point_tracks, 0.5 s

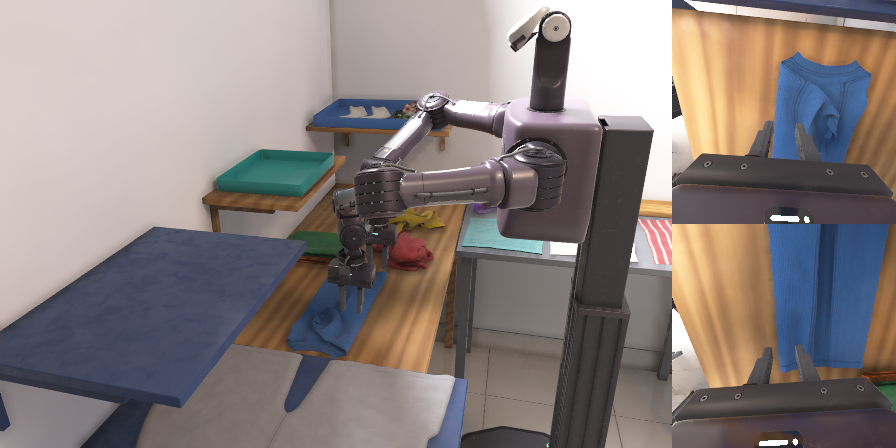R 122 116 1677, 3 92 39, -96 -9 28, 32. L 39 211 1451, 0 92 40, -96 -11 27, 32. Base. Camera 1624, -3 -92 -39
0: (376.5, 225.1, 1.629)
1: (385.2, 263.6, 1.669)
2: (367.8, 261.7, 1.684)
10: (350.6, 263.9, 1.403)
11: (340.5, 304.3, 1.458)
12: (360.2, 307.5, 1.444)
base: (0.000, 0.000, 0.000)

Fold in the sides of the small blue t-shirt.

0: (377.3, 226.9, 1.623)
1: (386.1, 265.5, 1.663)
2: (368.6, 263.6, 1.677)
10: (353.6, 266.1, 1.403)
11: (344.6, 306.9, 1.457)
12: (364.4, 309.5, 1.442)
